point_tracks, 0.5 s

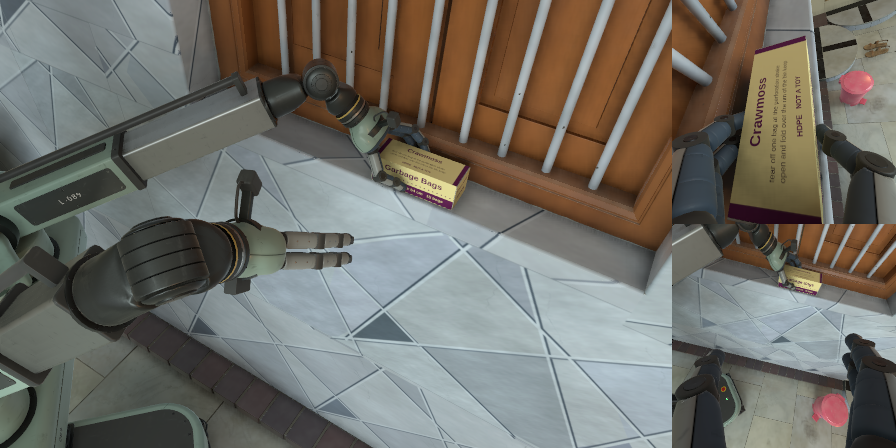R -61 23 686, 34 -3 94, 94 11 -33, 126, tips 0 -76 145, 12 74 147, -12 74 147. L 143 -108 1057, 70 59 40, -50 80 -32, 64, tips 0 42 145, 12 -42 146, -12 -36 146. Camera 1947, 1 -69 -72
0: (238.0, 248.4, 0.573)
1: (235.0, 234.3, 0.710)
2: (341.1, 248.3, 0.661)
3: (0.000, -0.076, 0.145)
4: (0.012, 0.074, 0.147)
5: (-0.012, 0.074, 0.147)
10: (367.2, 125.6, 1.008)
11: (399.0, 184.1, 1.043)
12: (419.0, 150.4, 1.070)
13: (0.000, 0.042, 0.145)
14: (0.012, -0.042, 0.146)
15: (-0.012, -0.036, 0.146)

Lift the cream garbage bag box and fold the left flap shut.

0: (237.9, 248.4, 0.573)
1: (235.0, 234.3, 0.710)
2: (341.1, 248.3, 0.661)
3: (0.000, -0.075, 0.146)
10: (367.2, 125.6, 1.008)
11: (396.3, 188.4, 1.040)
12: (421.4, 146.2, 1.073)
13: (0.000, 0.052, 0.145)
14: (0.012, -0.051, 0.147)
15: (-0.012, -0.051, 0.147)
